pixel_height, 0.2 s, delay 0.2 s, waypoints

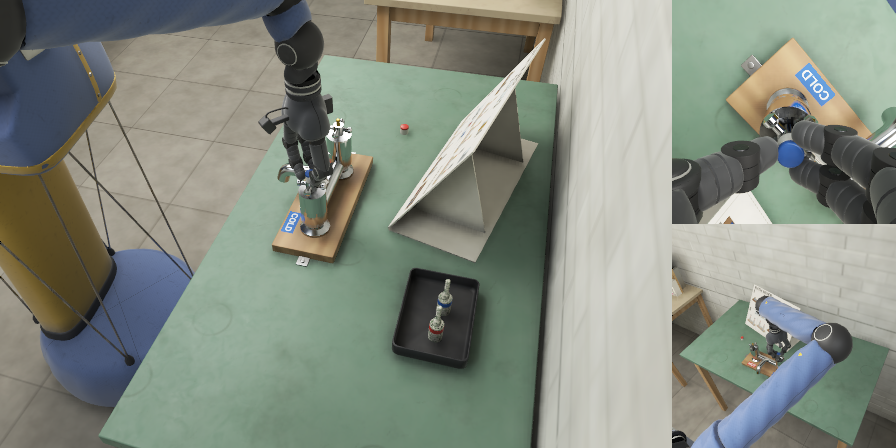R -71 723 831, 1 100 0, -47 1 88, 8, tips 0 -15 175, 15 15 177, -15 15 178. Base. Camera 894, -3 72 69, 100 3 0

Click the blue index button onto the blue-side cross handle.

R310170174500500500493t500503500i500498499m500498499 B500501500
